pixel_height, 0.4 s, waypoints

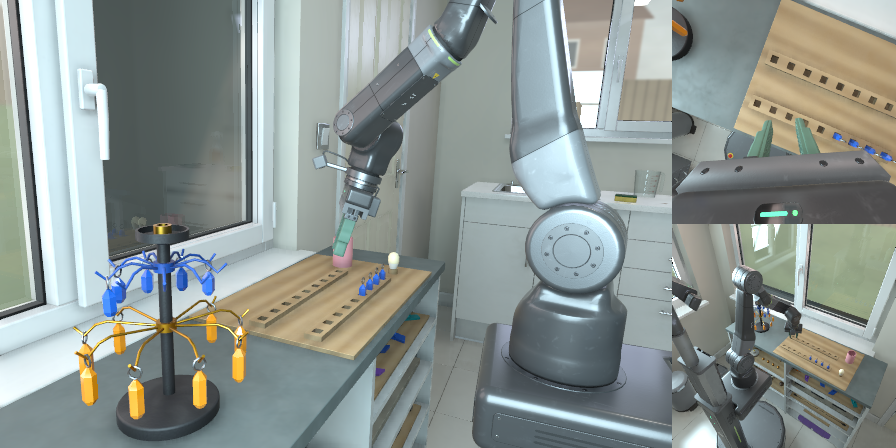R 14 219 875, -28 96 -1, -4 0 100, 32. Base. Camera 381, 1 19 98, 100 -3 0

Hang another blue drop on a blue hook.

R372267084501554507500 B500500500
